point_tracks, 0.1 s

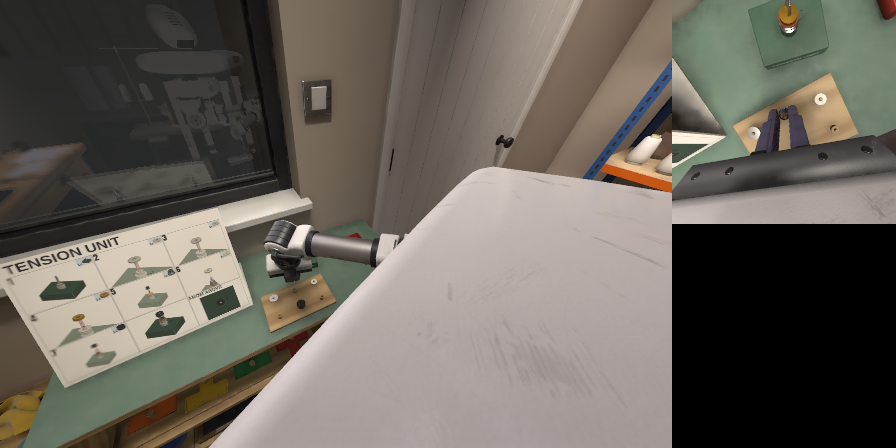R -127 157 669, -6 55 83, 98 -13 15, 14. Base. Camera 609, 0 -78 -62
0: (287.7, 258.5, 0.569)
1: (286.7, 276.5, 0.666)
2: (298.1, 274.6, 0.671)
base: (0.000, 0.000, 0.000)

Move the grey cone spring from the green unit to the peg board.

0: (287.0, 264.5, 0.566)
1: (286.6, 281.8, 0.663)
2: (297.1, 280.0, 0.668)
